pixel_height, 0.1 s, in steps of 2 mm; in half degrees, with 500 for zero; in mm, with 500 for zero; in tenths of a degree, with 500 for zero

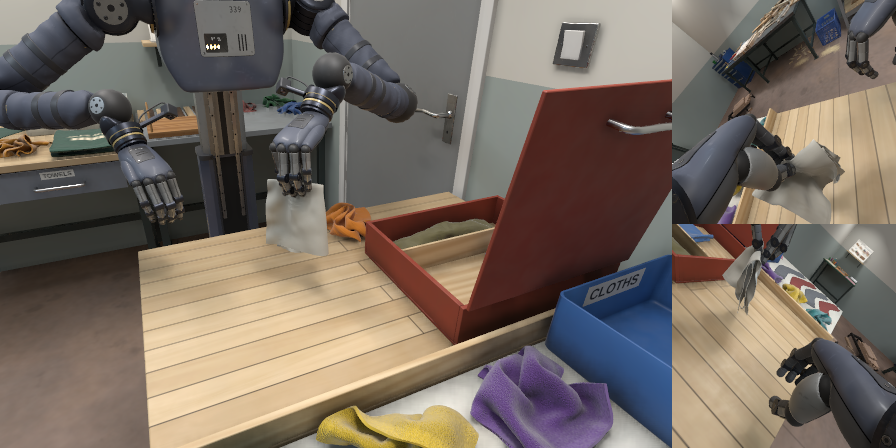R -321 354 728, 12 99 0, 68 -9 -73, 28, tips 15 25 124, 21 68 126, 4 68 125, -13 69 121, -28 70 109. L -80 286 687, -2 99 -12, 55 11 83, 0, tips 15 -38 125, 22 -50 126, 4 -50 125, -13 -47 122, -27 -49 109. Base. Camera 1304, 0 46 89, 100 -1 0

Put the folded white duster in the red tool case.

R170210475500500500499t500500500m500500500r500500500l500500500 L308181516496492500500t505462480i496523489m501510495r500500500
